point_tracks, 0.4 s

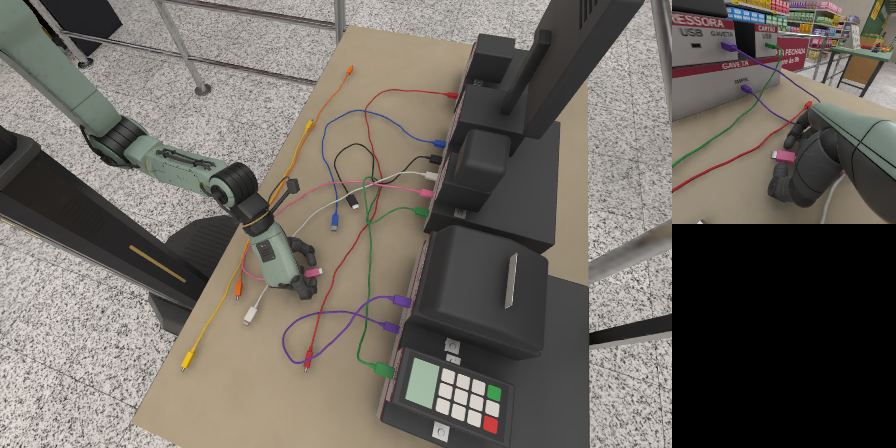R -50 113 711, 51 37 77, 8 88 -48, 15, tips 23 32 129, 24 79 131, 8 53 81, -14 51 72. Base. Camera 679, -5 -46 -89
0: (278.4, 257.9, 0.618)
1: (312.6, 265.9, 0.719)
2: (313.4, 280.8, 0.702)
3: (0.023, 0.032, 0.129)
4: (0.024, 0.079, 0.131)
5: (0.008, 0.053, 0.081)
6: (-0.014, 0.051, 0.072)
base: (0.000, 0.000, 0.000)

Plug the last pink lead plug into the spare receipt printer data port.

0: (278.1, 257.4, 0.615)
1: (312.6, 265.9, 0.716)
2: (313.3, 280.0, 0.700)
3: (0.023, 0.034, 0.129)
4: (0.023, 0.079, 0.131)
5: (0.008, 0.052, 0.089)
6: (-0.014, 0.049, 0.078)
